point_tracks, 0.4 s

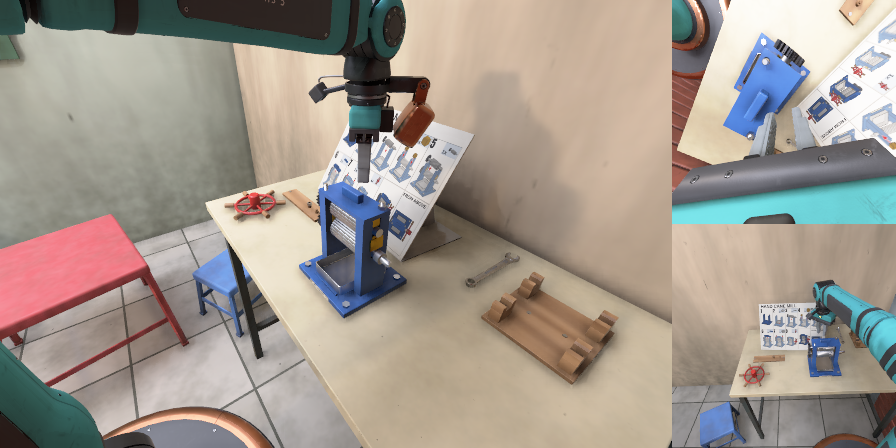R 51 -95 561, 1 84 54, 13 -53 84, 24. Camera 448, -1 -84 -54
0: (365.5, 102.1, 0.497)
1: (362.3, 176.0, 0.543)
2: (363.5, 166.6, 0.579)

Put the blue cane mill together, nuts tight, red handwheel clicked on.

0: (340.5, 115.8, 0.595)
1: (347.1, 176.1, 0.647)
2: (334.2, 169.8, 0.675)
